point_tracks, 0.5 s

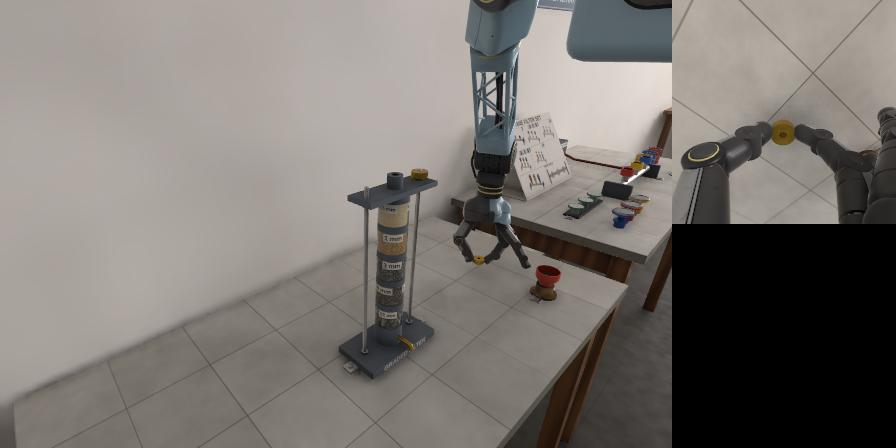R 390 86 1027, 2 91 42, 98 6 -18, 24, tips 0 -25 176, 30 110 168, 0 21 178, -30 110 168. Base. Camera 568, -2 -91 -42
0: (484.9, 214.1, 0.976)
1: (470.0, 253.9, 1.031)
2: (486.9, 255.2, 1.023)
3: (0.000, -0.025, 0.176)
4: (0.030, 0.110, 0.168)
5: (0.000, 0.021, 0.178)
6: (-0.030, 0.110, 0.168)
base: (0.000, 0.000, 0.000)

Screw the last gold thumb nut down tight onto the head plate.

0: (481.3, 169.4, 0.886)
1: (468.4, 216.1, 0.938)
2: (480.5, 216.3, 0.935)
3: (0.000, -0.016, 0.172)
4: (0.030, 0.098, 0.176)
5: (0.000, 0.006, 0.173)
6: (-0.030, 0.098, 0.175)
